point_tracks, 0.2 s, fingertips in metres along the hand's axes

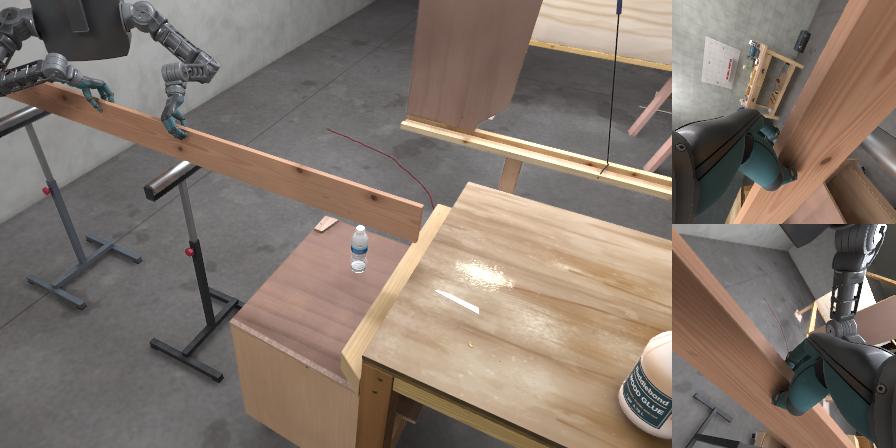R -900 -453 2004, 29 83 47, 47 -56 68, 13, tips 16 30 124, 24 57 125, 4 58 125, -12 58 122. L -548 -319 1852, 46 82 33, 49 -55 68, 13, tips 17 -29 124, 22 -57 125, 4 -58 125, -13 -57 122. Base. Camera 2079, 2 -78 -63
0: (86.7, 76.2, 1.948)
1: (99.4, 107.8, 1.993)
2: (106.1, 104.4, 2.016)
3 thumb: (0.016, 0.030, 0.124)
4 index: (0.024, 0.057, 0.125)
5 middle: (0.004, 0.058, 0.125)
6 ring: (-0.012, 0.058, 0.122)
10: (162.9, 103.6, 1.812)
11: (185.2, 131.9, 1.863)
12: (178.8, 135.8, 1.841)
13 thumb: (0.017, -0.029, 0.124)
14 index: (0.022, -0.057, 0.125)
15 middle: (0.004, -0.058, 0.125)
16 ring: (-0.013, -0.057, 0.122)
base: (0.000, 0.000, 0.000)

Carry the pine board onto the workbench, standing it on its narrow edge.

0: (86.8, 75.8, 1.945)
1: (100.9, 106.8, 1.995)
2: (104.9, 104.7, 2.008)
3 thumb: (0.019, 0.063, 0.109)
4 index: (0.019, 0.036, 0.115)
5 middle: (0.005, 0.053, 0.122)
6 ring: (-0.011, 0.052, 0.119)
10: (162.9, 102.6, 1.808)
11: (184.0, 131.7, 1.855)
12: (180.2, 134.1, 1.841)
13 thumb: (0.015, -0.062, 0.110)
14 index: (0.020, -0.039, 0.117)
15 middle: (0.005, -0.049, 0.121)
16 ring: (-0.012, -0.050, 0.120)
